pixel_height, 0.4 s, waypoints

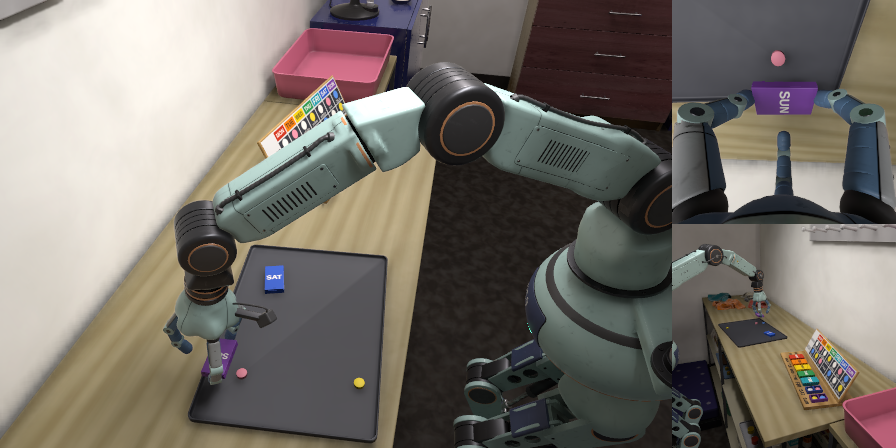R -203 669 478, -14 99 2, -61 -8 -79, 67, tips 0 -44 146, 38 23 147, -31 18 145. Base. Camera 741, 0 64 77, 100 0 0

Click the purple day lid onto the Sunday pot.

R208350071500500500486t500506499i495492499m499501500 B498447499
